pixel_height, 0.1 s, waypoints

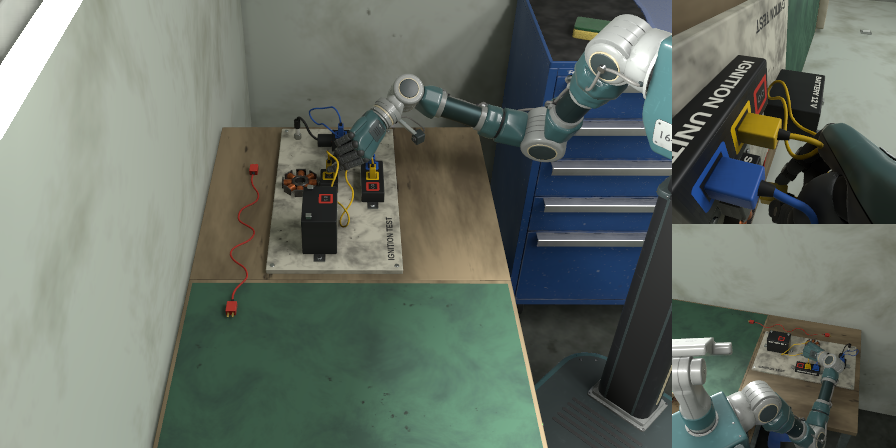R -14 1025 1416, -84 55 -1, -4 -7 -100, 4, tips 12 34 124, 15 61 126, 7 45 62, -10 43 56, -22 42 51. Base. Camera 1096, 0 65 76, 100 1 0

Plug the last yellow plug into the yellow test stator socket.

R332163071500500500496t506531487i507465483m500500501r500500499l501499501 B500500500
